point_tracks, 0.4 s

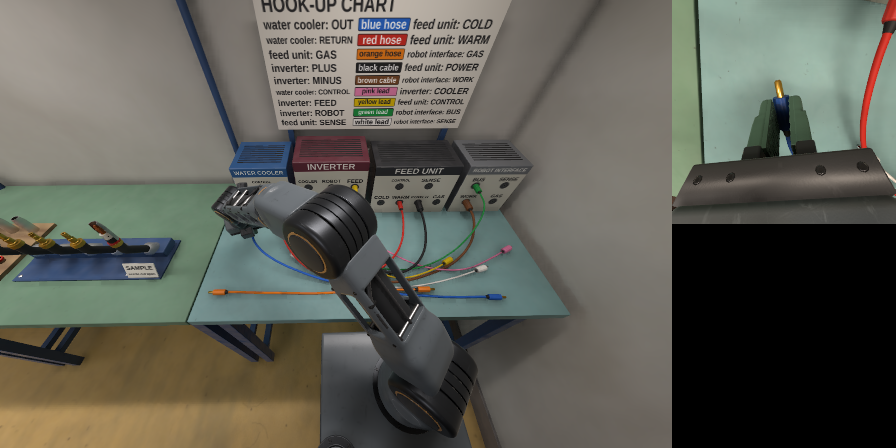R -271 15 711, -14 31 94, 94 -27 23, 14. Base. Camera 628, 0 -65 -76
0: (239.6, 214.3, 0.598)
1: (243.9, 229.1, 0.707)
2: (255.0, 226.1, 0.715)
base: (0.000, 0.000, 0.000)

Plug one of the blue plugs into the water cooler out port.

0: (233.9, 204.6, 0.632)
1: (245.0, 218.3, 0.746)
2: (251.2, 218.0, 0.747)
